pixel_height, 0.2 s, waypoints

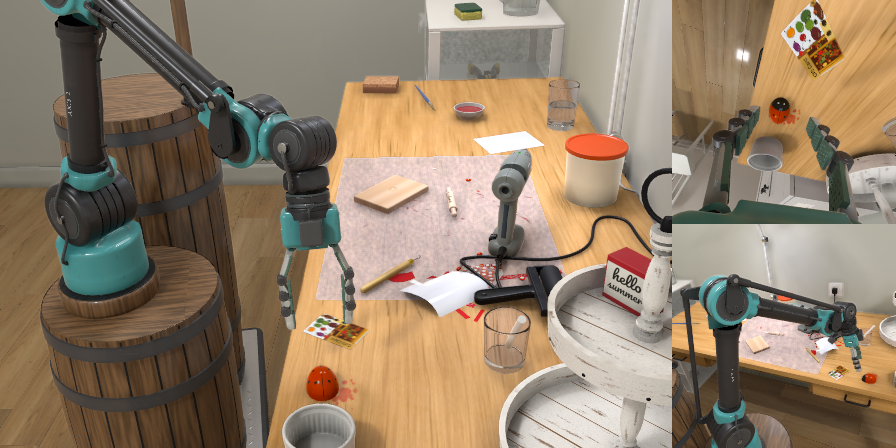R -58 638 902, 4 96 -27, 100 -2 7, 71. Camera 733, -2 47 88, 100 5 0

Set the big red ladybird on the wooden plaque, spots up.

R316331081495496501500
